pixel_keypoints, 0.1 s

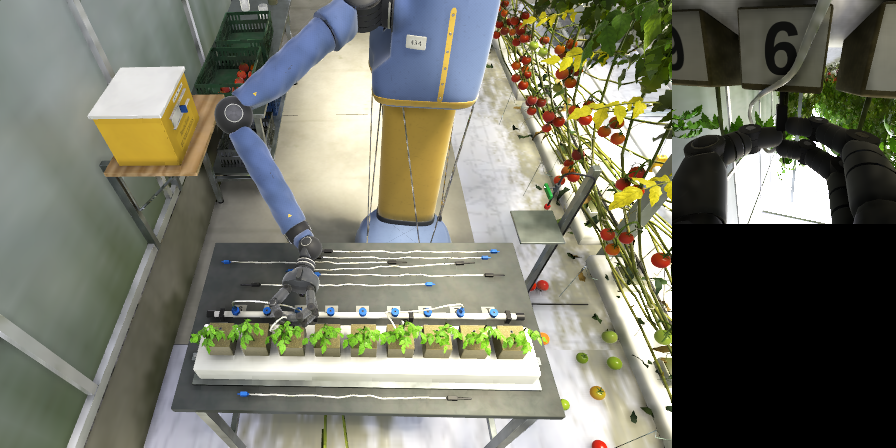R -129 278 1175, -18 77 -62, 98 10 -16, 0, tips 0 -13 158, 15 10 158, -15 1 159. Base. Camera 2056, -4 -64 -77

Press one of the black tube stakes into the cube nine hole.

R464597516451651517458653517t500524482i500479488m500481486 B500500500
